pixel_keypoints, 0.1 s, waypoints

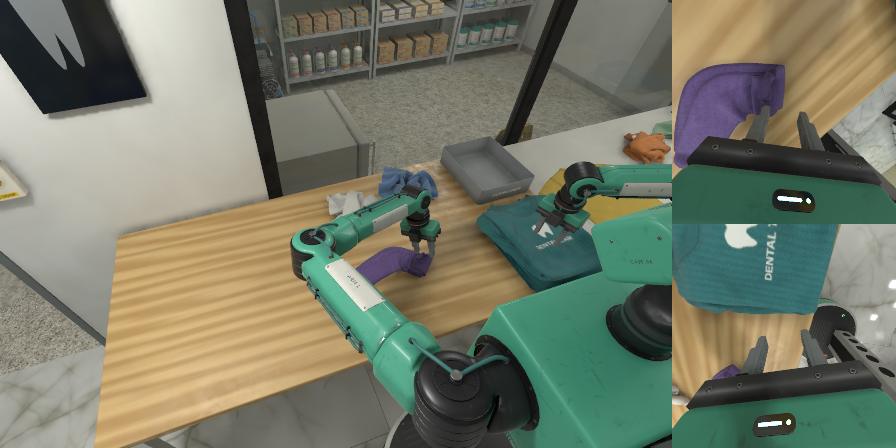R 610 34 1013, 2 68 74, 62 57 -54, 49. L 282 86 1119, 29 76 58, 77 18 -61, 41. Base. Camera 990, -2 -67 -74

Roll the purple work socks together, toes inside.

R726472501697506501720527500 L592502484602548495584539491 B499500500
